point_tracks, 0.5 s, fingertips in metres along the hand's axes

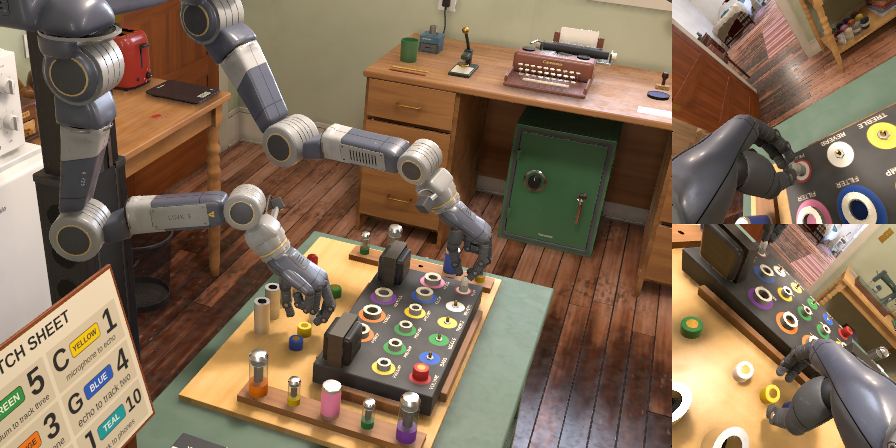R -57 165 1534, -6 88 47, 97 16 -18, 38, tips 15 20 125, 24 74 125, 6 73 125, -10 40 66, -21 39 60. L 252 91 1619, -6 88 46, -97 -16 19, 7, tips 15 -36 124, 24 -59 125, 6 -56 125, -10 -40 64, -21 -39 57. Base. Camera 1754, 6 -89 -46
0: (306.9, 256.0, 1.478)
1: (288.7, 309.4, 1.539)
2: (319.2, 315.1, 1.529)
3 thumb: (0.015, 0.020, 0.125)
4 index: (0.024, 0.074, 0.125)
5 middle: (0.006, 0.073, 0.125)
6 ring: (-0.010, 0.040, 0.066)
7 little: (-0.021, 0.039, 0.060)
10: (472.6, 214.7, 1.563)
11: (457.5, 268.4, 1.621)
12: (471.2, 270.7, 1.616)
13 thumb: (0.015, -0.036, 0.124)
14 index: (0.024, -0.059, 0.125)
15 middle: (0.006, -0.056, 0.125)
16 ring: (-0.010, -0.040, 0.064)
17 little: (-0.021, -0.039, 0.057)
base: (0.000, 0.000, 0.000)

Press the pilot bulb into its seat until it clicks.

0: (307.0, 256.1, 1.479)
1: (288.8, 309.4, 1.540)
2: (319.2, 315.2, 1.529)
4 index: (0.024, 0.073, 0.126)
7 little: (-0.021, 0.039, 0.059)
10: (471.4, 216.5, 1.566)
11: (458.1, 270.3, 1.623)
12: (468.3, 272.0, 1.620)
13 thumb: (0.016, -0.048, 0.121)
14 index: (0.022, -0.052, 0.124)
15 middle: (0.006, -0.051, 0.123)
17 little: (-0.021, -0.040, 0.058)
